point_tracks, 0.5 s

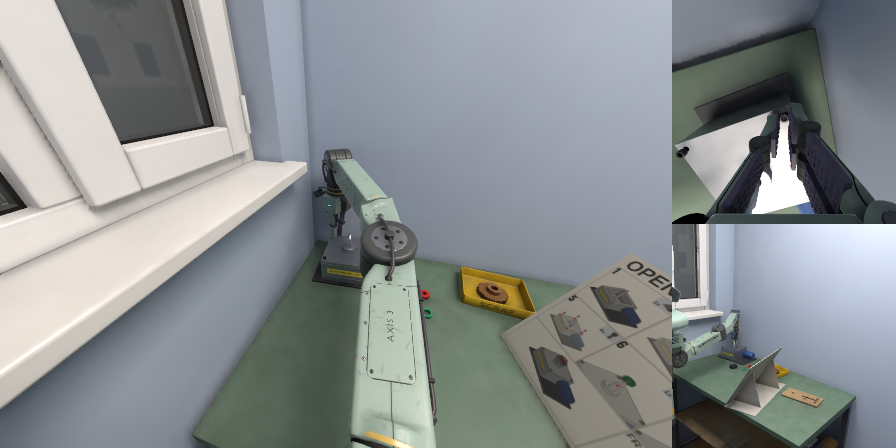R -2 26 800, -3 85 53, 54 -43 72, 9. Base. Camera 537, 0 -86 -51
0: (335.5, 199.2, 0.736)
1: (332.1, 232.4, 0.790)
2: (336.7, 228.6, 0.811)
base: (0.000, 0.000, 0.000)

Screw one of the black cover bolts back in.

0: (334.7, 199.8, 0.735)
1: (329.2, 232.4, 0.791)
2: (338.4, 229.8, 0.806)
